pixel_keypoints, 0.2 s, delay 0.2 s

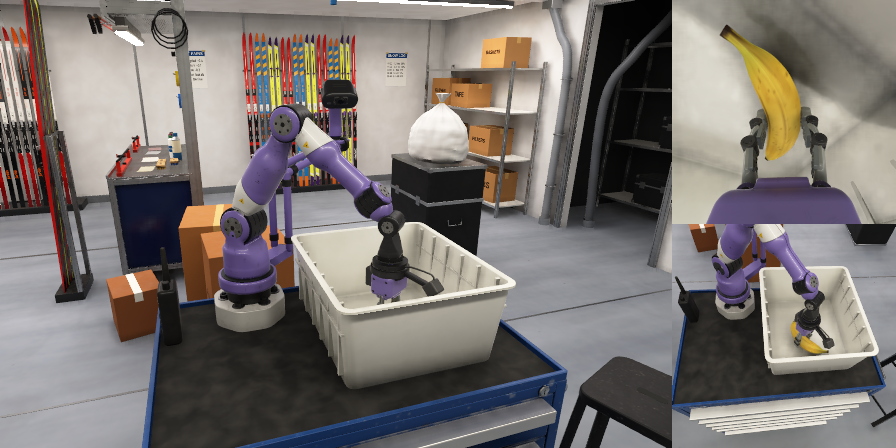R 97 196 842, 0 95 32, -63 25 -74, 37. Camera 491, 0 -95 -32

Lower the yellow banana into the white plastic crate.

R552573504557650501543668506
